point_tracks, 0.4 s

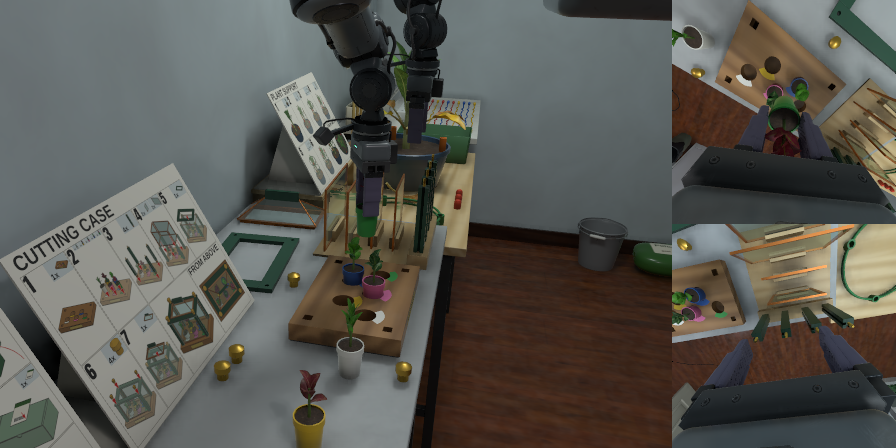R 175 -199 1276, -3 92 38, 23 -37 90, 94. L 56 -35 1064, -2 93 37, -19 -37 91, 43. Base. Camera 571, 3 -92 -38
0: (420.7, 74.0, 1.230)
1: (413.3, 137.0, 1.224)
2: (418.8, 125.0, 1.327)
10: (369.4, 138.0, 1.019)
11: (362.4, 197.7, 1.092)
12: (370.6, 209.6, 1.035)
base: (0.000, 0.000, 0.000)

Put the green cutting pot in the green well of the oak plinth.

0: (420.7, 74.2, 1.230)
1: (413.2, 137.1, 1.225)
2: (418.7, 125.2, 1.327)
10: (386.1, 151.6, 1.087)
11: (377.5, 207.4, 1.158)
12: (387.8, 217.9, 1.107)
